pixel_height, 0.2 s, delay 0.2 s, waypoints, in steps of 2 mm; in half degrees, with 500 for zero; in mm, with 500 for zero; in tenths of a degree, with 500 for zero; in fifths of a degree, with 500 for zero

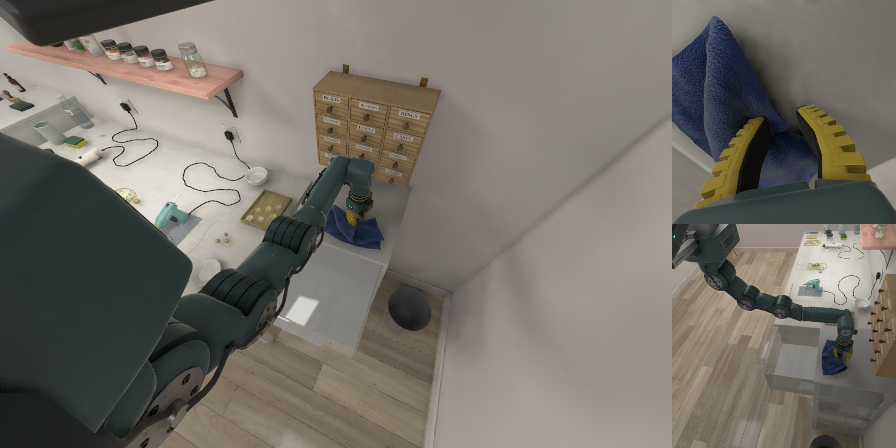R 78 668 503, 3 100 6, 67 -6 74, 31. Base. Head 113 54. Camera 1565, 0 81 58, 100 0 0

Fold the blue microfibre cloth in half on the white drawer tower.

R355220443500500500475 B501500500 E500500
